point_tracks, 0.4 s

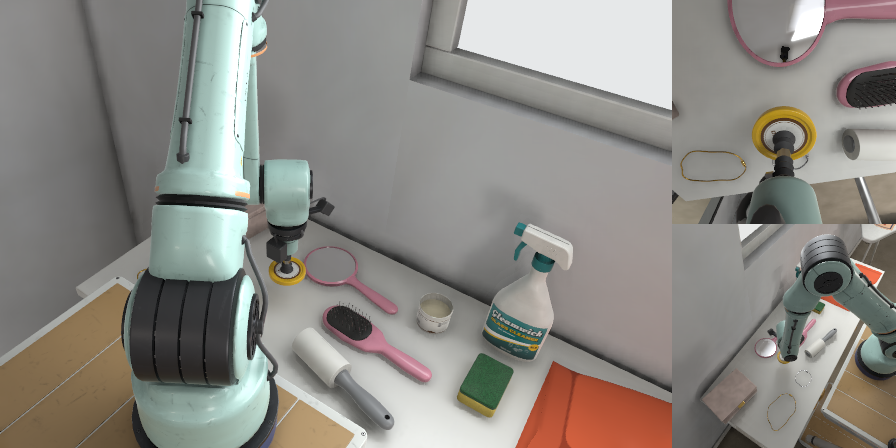R -93 86 1036, -6 76 64, 84 39 -38, 0. Camera 814, 6 -77 -64
0: (286.2, 219.7, 0.958)
1: (281.5, 266.3, 1.039)
2: (290.0, 270.8, 1.032)

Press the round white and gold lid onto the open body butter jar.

0: (298.7, 214.2, 0.951)
1: (293.1, 261.5, 1.032)
2: (301.7, 266.0, 1.025)
